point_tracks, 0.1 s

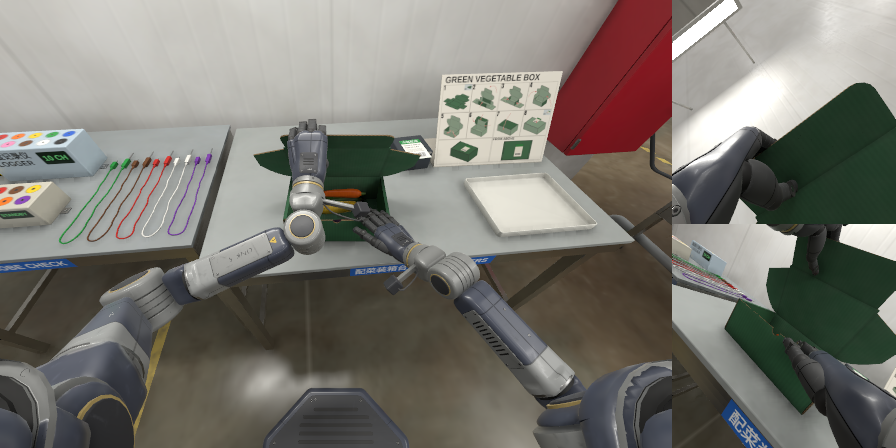R 96 67 665, -29 34 90, -40 -89 21, 30, tips 56 104 75, 27 144 97, 4 154 102, -18 145 97, -40 124 84. L -37 -187 569, 0 -51 86, -1 86 51, 18, tips 15 -29 125, 21 -62 126, 4 -62 125, -12 -63 122, -27 -65 109. Base. Head 0 50. Camera 588, 0 -64 -77
0: (393.9, 234.9, 0.558)
1: (375.6, 257.1, 0.660)
2: (367.3, 239.8, 0.671)
3: (0.056, 0.104, 0.075)
4: (0.027, 0.144, 0.097)
5: (0.004, 0.154, 0.102)
6: (-0.018, 0.145, 0.097)
7: (-0.040, 0.124, 0.084)
10: (314.4, 155.0, 0.466)
11: (318.6, 148.6, 0.579)
12: (318.2, 131.2, 0.560)
13: (0.015, -0.029, 0.125)
14: (0.021, -0.062, 0.126)
15: (0.004, -0.062, 0.125)
16: (-0.012, -0.063, 0.122)
17: (-0.027, -0.065, 0.109)
base: (0.000, 0.000, 0.000)
head: (0.000, 0.871)

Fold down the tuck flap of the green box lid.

0: (394.2, 235.5, 0.562)
1: (375.5, 258.2, 0.663)
2: (367.5, 241.1, 0.674)
3: (0.056, 0.104, 0.074)
5: (0.004, 0.153, 0.102)
6: (-0.018, 0.144, 0.098)
7: (-0.041, 0.119, 0.090)
10: (315.5, 154.2, 0.490)
11: (319.1, 136.4, 0.590)
12: (318.7, 125.7, 0.574)
13: (0.015, -0.032, 0.124)
16: (-0.012, -0.061, 0.122)
17: (-0.027, -0.064, 0.110)
head: (0.000, 0.869)
